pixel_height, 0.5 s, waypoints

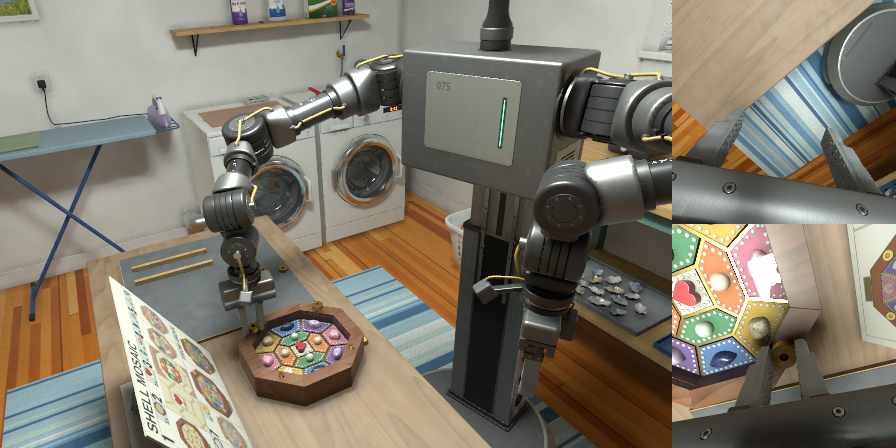R -216 689 865, 0 100 0, -92 0 -40, 23. L 272 549 565, -3 100 1, 42 0 91, 80. Base. Camera 763, -2 46 89, 100 5 0

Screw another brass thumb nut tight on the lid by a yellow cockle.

R252324074500623500477 L529366213500500500500
